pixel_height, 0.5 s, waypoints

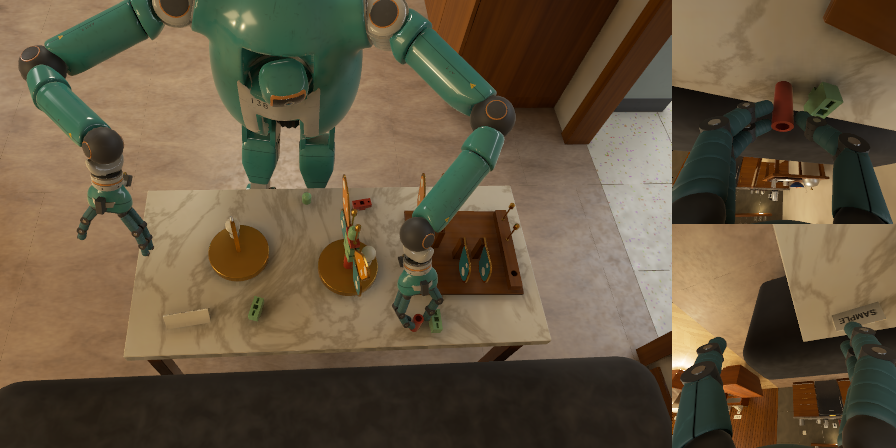R -426 1042 544, -10 91 -41, 98 3 -18, 126, tips 0 -75 146, 12 74 147, -12 74 147. L 256 1139 416, 15 88 -45, 95 0 30, 24, tips 0 21 145, 12 -20 147, -12 -21 146. Base. Camera 1193, 5 86 50, 100 -6 0

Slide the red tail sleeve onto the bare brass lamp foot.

R114239152 L417317053500500500478t500490497i500509498m500508498 B500500500
